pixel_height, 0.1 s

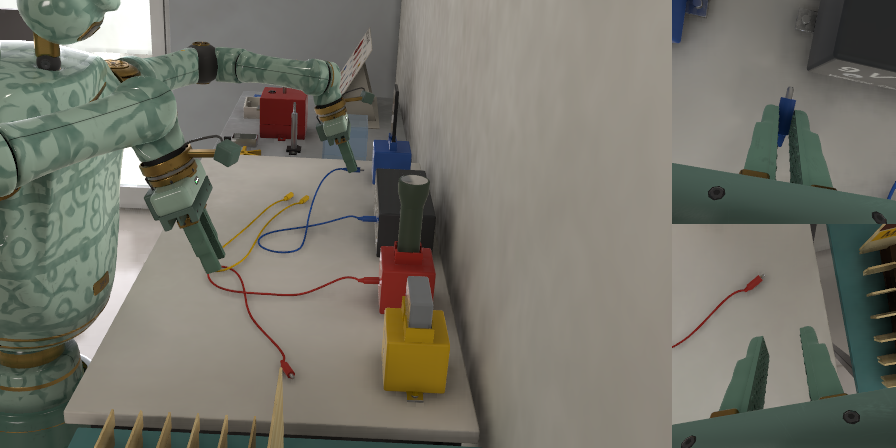R -143 469 937, 38 92 -1, -1 0 -100, 27. L 60 593 1673, 37 93 -3, -4 -1 -100, 11. Base. Camera 683, 2 40 91, 100 -4 0

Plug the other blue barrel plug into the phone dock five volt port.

R212256214500500500500 L351157089500499500489 B500500500
